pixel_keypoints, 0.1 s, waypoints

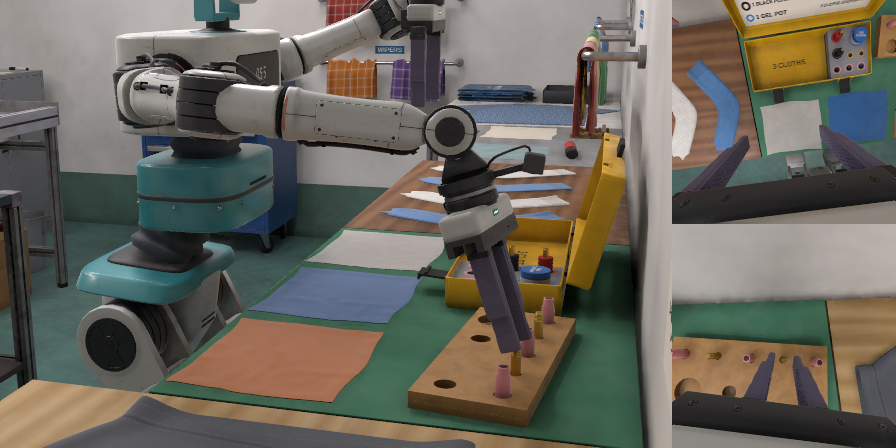R 215 135 1120, 30 95 6, -47 21 -86, 33. L 165 -235 1716, 1 97 23, -28 23 -93, 128. Base. Camera 1265, -1 -97 -23

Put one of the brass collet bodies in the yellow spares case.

R649540503684670503671691503 L589210500 B500500500
